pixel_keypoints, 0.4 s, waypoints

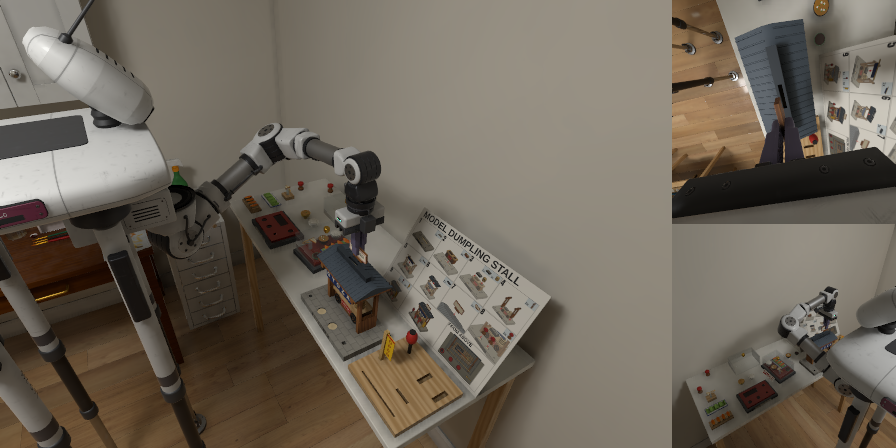R 56 63 975, -1 83 56, 87 -27 41, 5. Base. Camera 862, 1 -83 -56

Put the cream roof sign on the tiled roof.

R518476530514536530519533527 B500500500
